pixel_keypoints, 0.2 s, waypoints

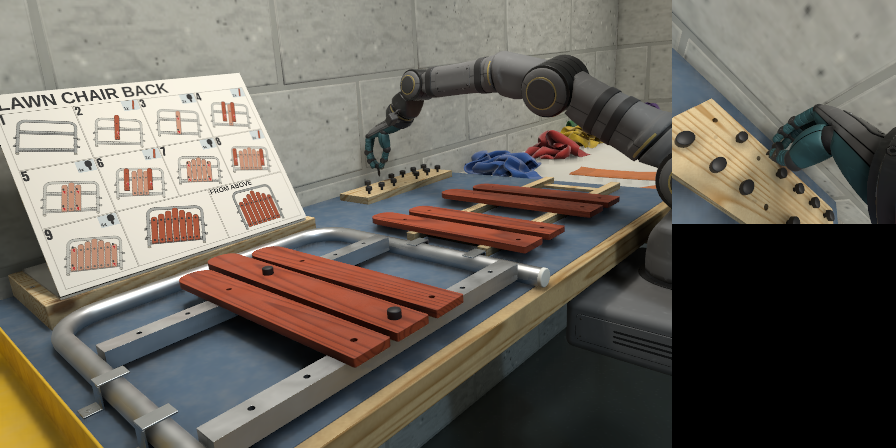R 101 -143 1286, 3 94 34, -68 -24 69, 8, tips 13 30 104, 20 50 105, 5 51 105. Base. Camera 289, -10 -96 -27

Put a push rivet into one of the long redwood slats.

R541326494543403496538401492t501508497i499497499m500496498 B500500500
